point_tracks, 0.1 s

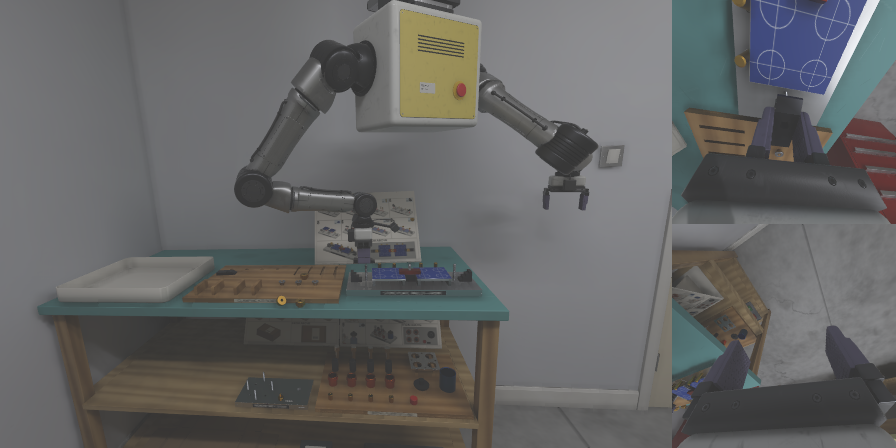R 789 -63 1094, 4 98 20, 93 4 -37, 94. L 89 108 1007, 4 98 19, -9 20 -98, 26. Base. Camera 1228, -4 -98 -20
0: (566.6, 169.9, 1.070)
1: (543.5, 204.6, 1.115)
2: (582.8, 205.3, 1.073)
10: (362.0, 220.0, 0.983)
11: (363.0, 259.2, 0.984)
12: (363.1, 254.8, 1.029)
base: (0.000, 0.000, 0.000)

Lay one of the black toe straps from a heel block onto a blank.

0: (566.6, 169.9, 1.070)
1: (543.4, 204.6, 1.116)
2: (582.8, 205.3, 1.073)
10: (362.0, 220.4, 0.983)
11: (363.1, 258.4, 0.997)
12: (363.1, 256.5, 1.016)
